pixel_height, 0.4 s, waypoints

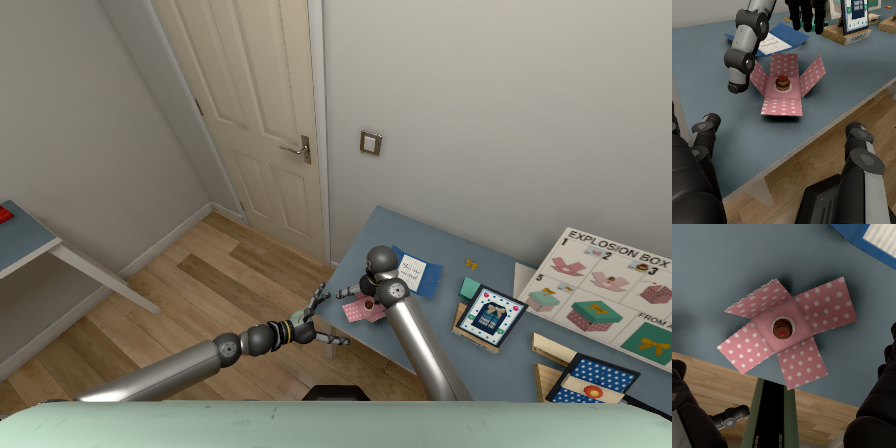R 114 732 298, 0 100 0, 100 0 -3, 126, tips 0 -103 125, 23 101 130, 0 101 129, -23 101 129. L -2 748 246, 84 39 37, 39 4 -92, 126, tips 0 76 145, 23 -103 129, 0 -74 147, -23 -102 129. Base. Head 0 50. Camera 797, 0 77 64, 100 0 0

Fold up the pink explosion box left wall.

R371298066500451500500t500500500i500502498m500502499r500501499 L334316049t500500500i500500500m500500500r500500500 B500500500
